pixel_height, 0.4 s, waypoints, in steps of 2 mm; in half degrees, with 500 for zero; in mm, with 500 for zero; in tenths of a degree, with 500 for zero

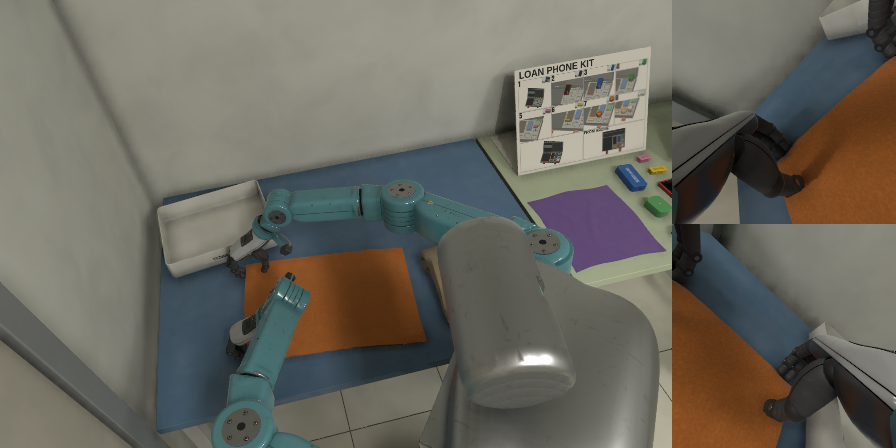R -268 966 710, 2 100 1, -99 2 -15, 41, tips 15 18 124, 21 74 125, 4 74 125. L -235 966 494, 3 100 0, 99 -3 15, 40, tips 15 -19 124, 21 -74 125, 4 -74 125. Base. Camera 1781, -4 75 66, 100 6 0

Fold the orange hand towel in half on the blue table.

R254270407500500500487t500506500i500493500m500492500 L257347406500500500487t500494500i500507500m500508500 B500500501
